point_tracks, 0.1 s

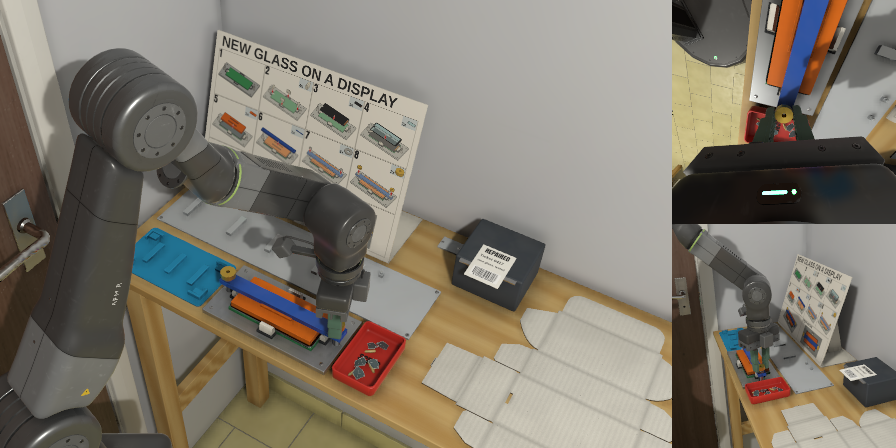R 2 155 1273, -3 72 70, 20 -68 71, 25. Camera 1051, 2 -72 -69
0: (338.3, 270.0, 1.189)
1: (333.3, 332.9, 1.257)
2: (338.8, 311.1, 1.289)

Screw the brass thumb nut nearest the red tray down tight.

0: (338.2, 270.1, 1.190)
1: (328.6, 328.5, 1.264)
2: (342.9, 315.8, 1.283)
